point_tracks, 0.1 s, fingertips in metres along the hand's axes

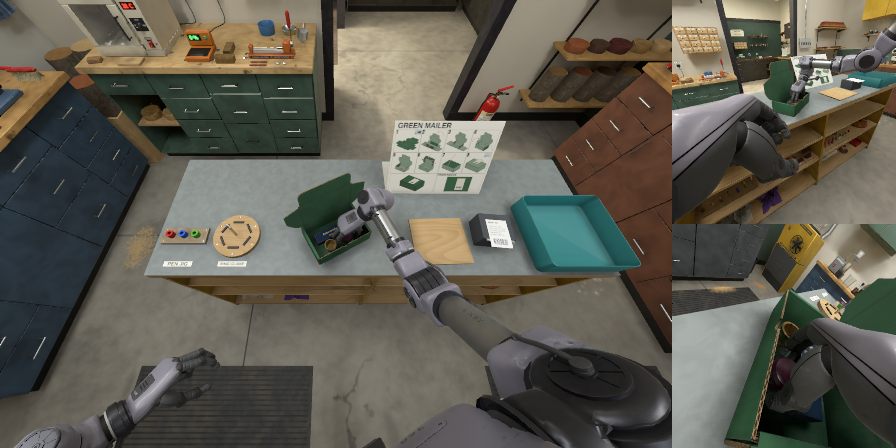R 45 54 893, -5 48 88, -94 27 -20, 57, tips 15 10 125, 24 83 126, 5 83 126, -11 40 66, -27 38 60. L -300 358 528, 60 33 73, -22 94 -25, 32, tips 15 -23 124, 23 -70 125, 5 -70 125, -11 -40 66, -27 -37 59. Base. Camera 838, 0 -46 -89
0: (349.7, 222.0, 0.788)
1: (355.3, 233.8, 0.901)
2: (337.3, 239.3, 0.885)
3 thumb: (0.015, 0.010, 0.125)
4 index: (0.024, 0.083, 0.126)
5 middle: (0.005, 0.083, 0.126)
6 ring: (-0.011, 0.040, 0.066)
7 little: (-0.027, 0.038, 0.060)
10: (146.3, 384.2, 0.441)
11: (203.9, 387.1, 0.522)
12: (211.9, 362.5, 0.535)
13 thumb: (0.015, -0.023, 0.124)
14 index: (0.023, -0.070, 0.125)
15 middle: (0.005, -0.070, 0.125)
16 ring: (-0.011, -0.040, 0.066)
17 little: (-0.027, -0.037, 0.059)
base: (0.000, 0.000, 0.000)

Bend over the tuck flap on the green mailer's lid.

0: (350.0, 220.3, 0.776)
1: (355.8, 232.4, 0.889)
2: (337.4, 238.0, 0.873)
6 ring: (-0.012, 0.041, 0.065)
7 little: (-0.027, 0.038, 0.059)
10: (150.4, 370.3, 0.447)
11: (210.7, 371.5, 0.526)
12: (215.8, 347.1, 0.539)
13 thumb: (0.015, -0.024, 0.124)
14 index: (0.022, -0.069, 0.125)
17 little: (-0.027, -0.038, 0.058)
